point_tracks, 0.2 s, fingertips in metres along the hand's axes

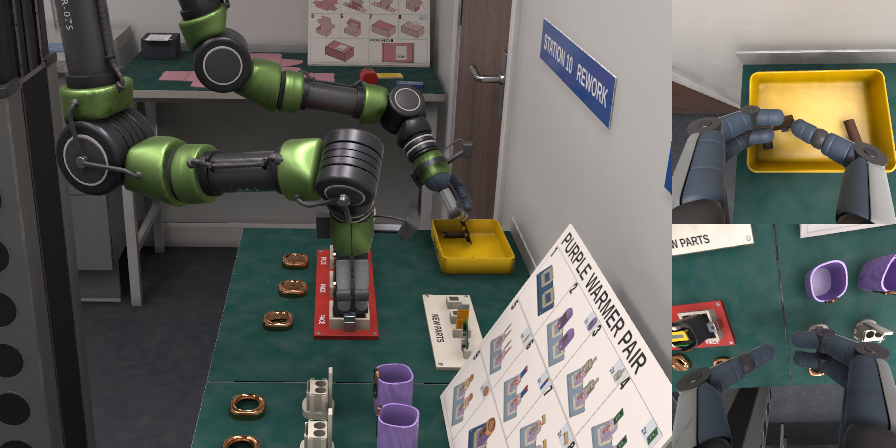R 24 108 1237, 3 91 41, -2 41 -91, 16, tips 0 -18 129, 12 16 130, -12 16 130. L 245 -14 1716, 57 75 34, -7 46 -89, 11, tips 0 16 130, 12 -8 128, -12 -17 130. Base. Camera 706, 1 -92 -39
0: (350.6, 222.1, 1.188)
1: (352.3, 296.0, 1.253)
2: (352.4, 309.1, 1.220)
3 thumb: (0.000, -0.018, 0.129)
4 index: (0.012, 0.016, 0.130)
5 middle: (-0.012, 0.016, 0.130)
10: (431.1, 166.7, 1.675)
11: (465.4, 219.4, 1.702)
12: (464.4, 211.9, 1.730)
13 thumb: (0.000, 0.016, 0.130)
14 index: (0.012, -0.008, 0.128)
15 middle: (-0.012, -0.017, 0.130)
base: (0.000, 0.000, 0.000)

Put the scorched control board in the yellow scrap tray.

0: (346.1, 215.7, 1.197)
1: (359.8, 290.7, 1.257)
2: (365.1, 301.8, 1.223)
3 thumb: (0.000, -0.017, 0.129)
10: (431.1, 166.7, 1.675)
11: (465.4, 219.6, 1.701)
12: (464.4, 211.6, 1.731)
13 thumb: (0.000, 0.018, 0.130)
14 index: (0.012, -0.010, 0.128)
15 middle: (-0.012, -0.018, 0.130)
